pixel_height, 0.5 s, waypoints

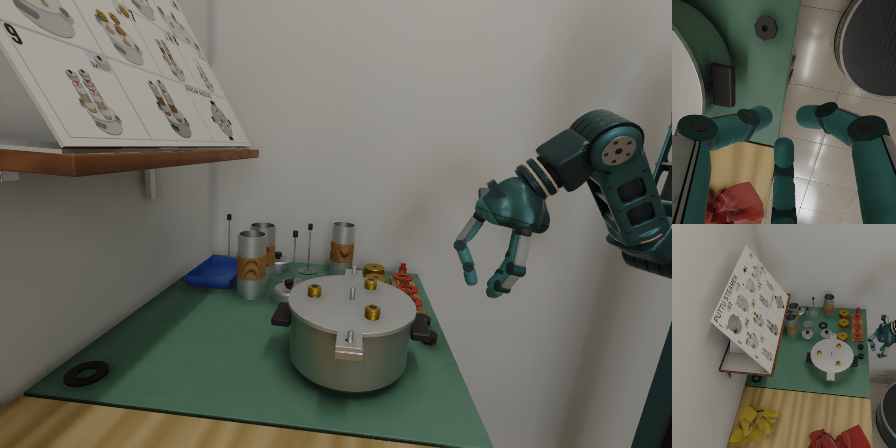R 246 187 493, -15 99 1, 89 14 -44, 25, tips 0 -20 152, 18 10 152, -18 10 152. Base. Camera 341, 2 22 97, 100 -7 0

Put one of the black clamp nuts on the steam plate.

R466289127499500499521t500488500i510506500m490506500
